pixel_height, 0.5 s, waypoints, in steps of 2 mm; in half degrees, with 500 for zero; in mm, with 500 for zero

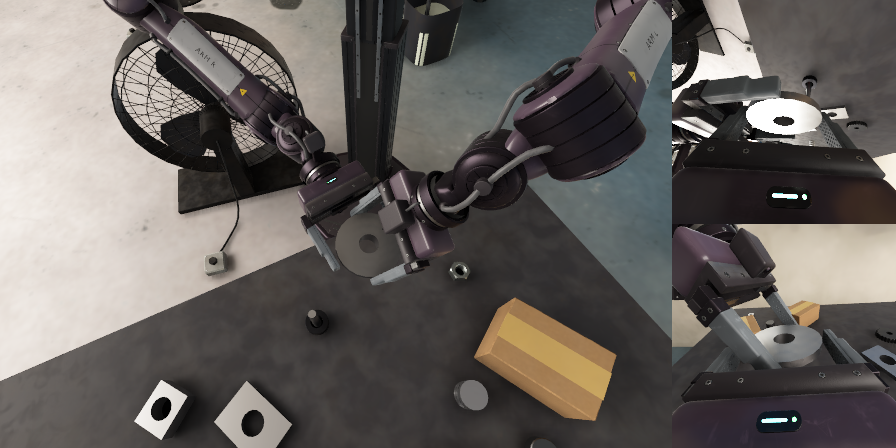R 17 443 206, 50 18 -85, -86 0 -51, 110. L 19 441 203, -59 81 -1, 25 17 -95, 99. Camera 1444, -6 88 48, 100 7 0

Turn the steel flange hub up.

R367241501500500500476 L369242502500500500511
